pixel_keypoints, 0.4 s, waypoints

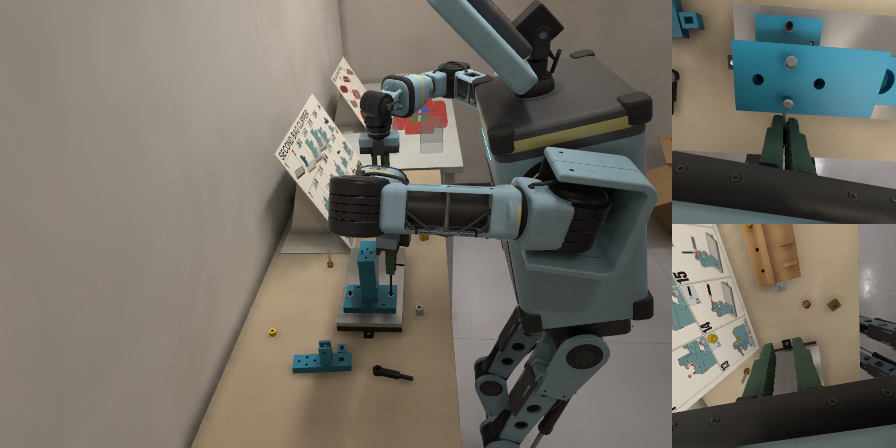R 134 -149 1440, 11 85 52, 98 -2 -18, 21. L 133 106 1185, 6 85 53, 30 -52 80, 5. Base. Camera 851, -11 -85 -52

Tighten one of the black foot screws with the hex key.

R542366500 L554501501557562494551565507 B500500500
